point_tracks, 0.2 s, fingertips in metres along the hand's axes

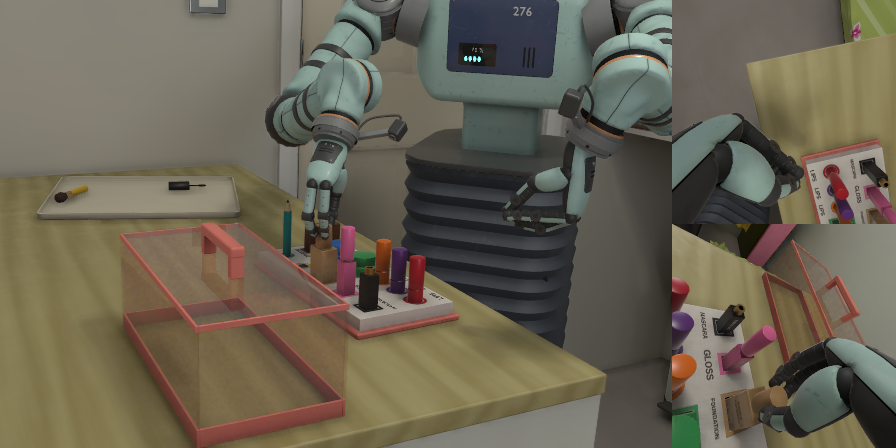R -16 4 1083, -5 95 31, -38 27 -88, 17, tips 13 24 105, 20 54 105, 4 53 105. L 207 -11 946, -80 32 50, -39 -92 -4, 0, tips 10 -34 103, 18 -38 104, 3 -42 105. Base. Camera 1195, 4 -96 -27
0: (327.4, 138.6, 1.045)
1: (328.6, 222.4, 1.099)
2: (317.6, 229.9, 1.066)
3 thumb: (0.013, 0.024, 0.105)
4 index: (0.020, 0.054, 0.105)
5 middle: (0.004, 0.053, 0.105)
10: (610.9, 178.5, 0.886)
11: (508.0, 206.0, 0.946)
12: (514.5, 221.6, 0.947)
13 thumb: (0.010, -0.034, 0.103)
14 index: (0.018, -0.038, 0.104)
15 middle: (0.003, -0.042, 0.105)
base: (0.000, 0.000, 0.000)

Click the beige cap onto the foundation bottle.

0: (327.4, 138.4, 1.045)
1: (329.0, 221.9, 1.100)
2: (317.1, 230.1, 1.064)
3 thumb: (0.013, 0.022, 0.105)
4 index: (0.020, 0.055, 0.105)
5 middle: (0.004, 0.055, 0.105)
10: (610.9, 178.8, 0.886)
11: (508.0, 206.2, 0.946)
12: (514.5, 221.8, 0.947)
13 thumb: (0.011, -0.036, 0.103)
14 index: (0.019, -0.041, 0.104)
15 middle: (0.003, -0.041, 0.104)
